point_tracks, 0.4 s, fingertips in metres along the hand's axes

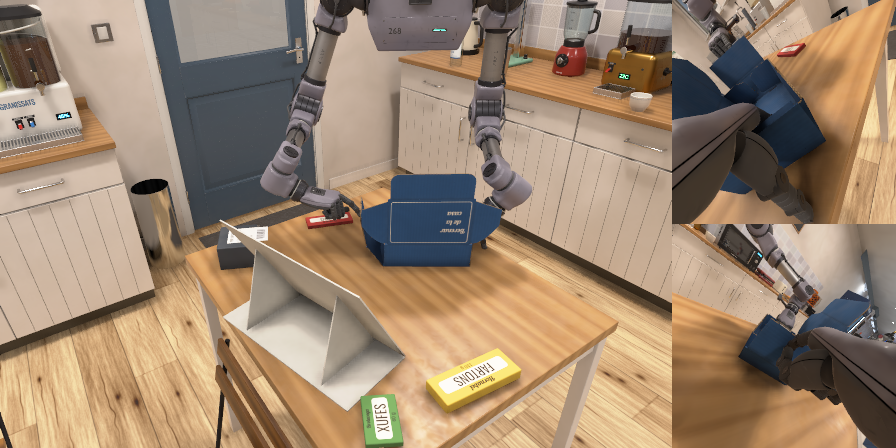R 10 -5 1399, 40 81 42, 91 -28 -31, 0, tips 33 78 94, 26 109 122, 5 40 64, -11 37 58, -27 36 55. L 376 62 1426, 0 86 51, 100 3 -5, 96, tips 15 12 123, 26 -105 124, 5 -106 125, -16 -106 122, -40 -102 103. Base. Camera 810, -4 -86 -51
0: (321.4, 186.1, 1.348)
1: (335.5, 222.2, 1.403)
2: (341.8, 220.2, 1.396)
3 thumb: (0.033, 0.078, 0.094)
4 index: (0.026, 0.109, 0.122)
5 middle: (0.005, 0.040, 0.064)
6 ring: (-0.011, 0.037, 0.058)
7 little: (-0.027, 0.036, 0.055)
10: (468.9, 208.3, 1.364)
11: (483.0, 244.7, 1.423)
12: (443.1, 243.4, 1.428)
13 thumb: (0.015, 0.012, 0.123)
14 index: (0.026, -0.105, 0.124)
15 middle: (0.005, -0.106, 0.125)
16 ring: (-0.016, -0.106, 0.122)
17 little: (-0.040, -0.102, 0.103)
base: (0.000, 0.000, 0.000)

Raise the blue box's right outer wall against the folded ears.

0: (338.8, 179.1, 1.330)
1: (352.7, 215.6, 1.386)
2: (359.1, 213.4, 1.380)
4 index: (0.026, 0.111, 0.121)
6 ring: (-0.011, 0.038, 0.059)
10: (468.0, 209.5, 1.366)
11: (483.1, 245.3, 1.425)
12: (443.2, 244.9, 1.431)
13 thumb: (0.016, 0.012, 0.123)
15 middle: (0.005, -0.106, 0.126)
